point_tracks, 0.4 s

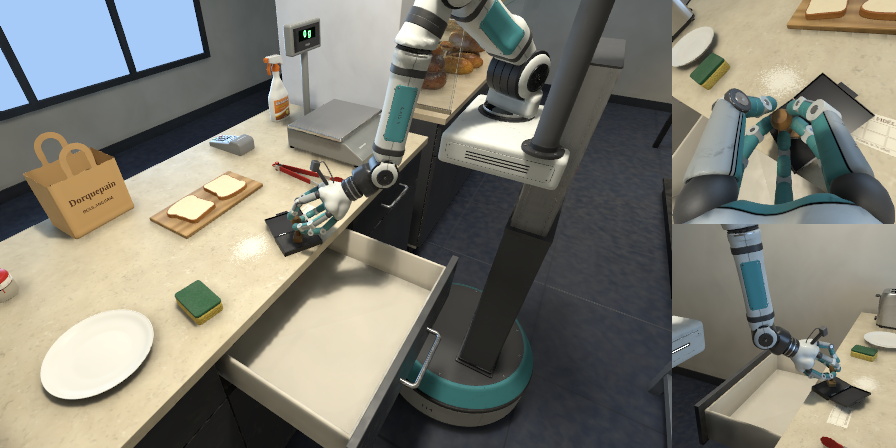R -98 -10 972, -84 47 27, 48 40 78, 32, tips 0 -27 146, 18 -6 149, 9 14 148, -17 23 147, -20 -7 149. Camera 847, 0 -78 -62
0: (336.2, 196.5, 0.940)
1: (291.8, 214.9, 0.952)
2: (302.9, 223.2, 0.992)
3: (0.000, -0.027, 0.146)
4: (0.018, -0.006, 0.149)
5: (0.009, 0.014, 0.148)
6: (-0.017, 0.023, 0.147)
7: (-0.020, -0.007, 0.149)

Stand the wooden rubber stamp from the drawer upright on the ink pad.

0: (336.2, 196.6, 0.940)
1: (291.6, 214.9, 0.952)
2: (303.1, 223.4, 0.993)
3: (0.000, -0.028, 0.146)
4: (0.019, -0.006, 0.149)
6: (-0.017, 0.024, 0.147)
7: (-0.021, -0.007, 0.149)
